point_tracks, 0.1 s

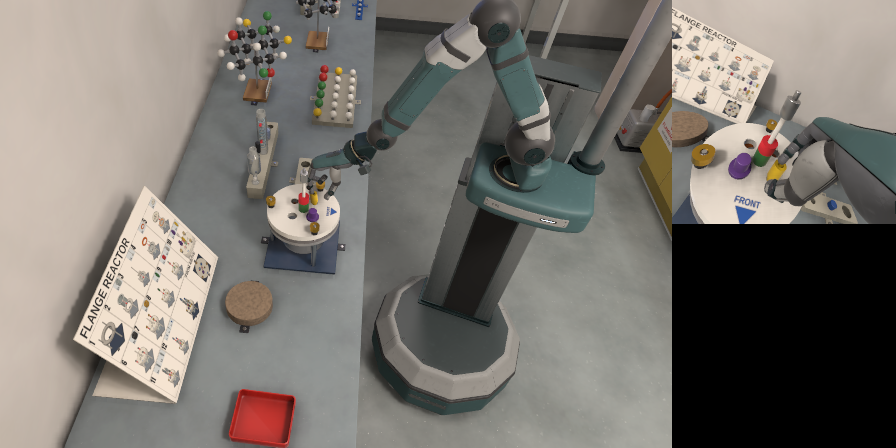R -46 -84 1385, -23 79 56, -93 -34 9, 16, tips 15 24 124, 15 66 125, 6 44 74. Base. Camera 1173, 5 -67 -74
0: (328.0, 151.8, 1.318)
1: (324.2, 193.4, 1.384)
2: (311.5, 188.9, 1.387)
3: (0.015, 0.024, 0.124)
4: (0.015, 0.066, 0.125)
5: (0.006, 0.044, 0.074)
base: (0.000, 0.000, 0.000)

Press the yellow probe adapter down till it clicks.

0: (327.5, 152.6, 1.319)
1: (325.3, 194.7, 1.384)
2: (310.3, 189.4, 1.388)
3: (0.015, 0.024, 0.125)
4: (0.013, 0.079, 0.126)
